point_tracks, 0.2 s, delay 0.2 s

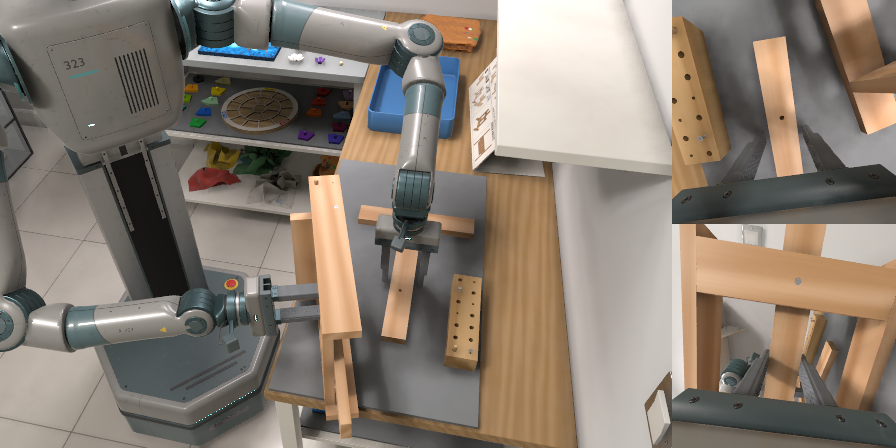R 1 143 1086, 99 -8 7, 1 71 71, 50. L 148 119 1272, 1 70 71, -98 -14 15, 67. Base. Camera 1818, -1 -71 -71
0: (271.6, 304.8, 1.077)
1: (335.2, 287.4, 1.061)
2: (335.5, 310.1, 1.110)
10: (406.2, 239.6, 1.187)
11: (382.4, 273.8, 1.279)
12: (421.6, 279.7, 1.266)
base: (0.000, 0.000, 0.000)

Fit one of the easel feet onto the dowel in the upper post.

0: (271.6, 304.4, 1.076)
1: (335.2, 288.6, 1.063)
2: (335.6, 308.1, 1.105)
10: (405.9, 241.3, 1.192)
11: (382.4, 275.4, 1.283)
12: (421.4, 281.2, 1.270)
